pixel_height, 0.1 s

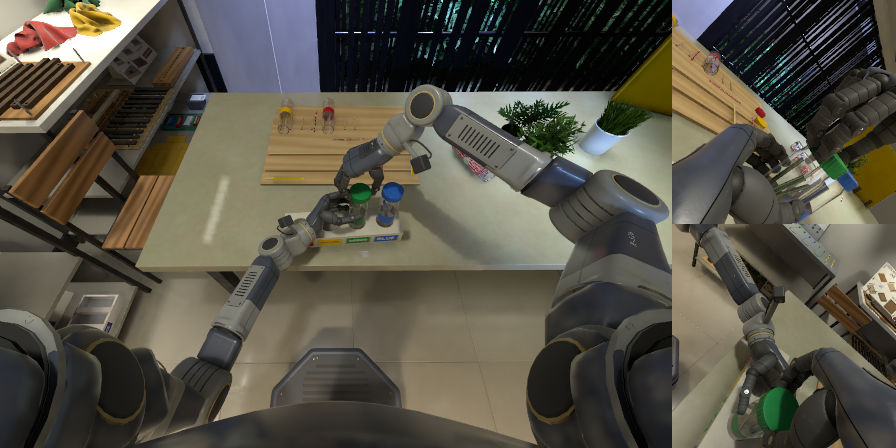R 53 482 399, 1 100 0, -100 1 -6, 44, tips 14 12 124, 24 70 125, 7 72 125, -10 43 56, -22 42 51. L 54 547 403, 100 0 6, 6 4 -100, 41, tips 16 -18 124, 21 -74 125, 4 -74 125, -12 -74 122, -27 -70 109. Base. Head 0 57. Camera 669, 0 84 54, 100 0 0

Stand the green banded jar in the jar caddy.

R357191186500547501485t503525496i498489497m500488496r500500500l500500500 L356206121500500500485t498462486i500519496m501512497r500506499l501502500 B500500500 E500499
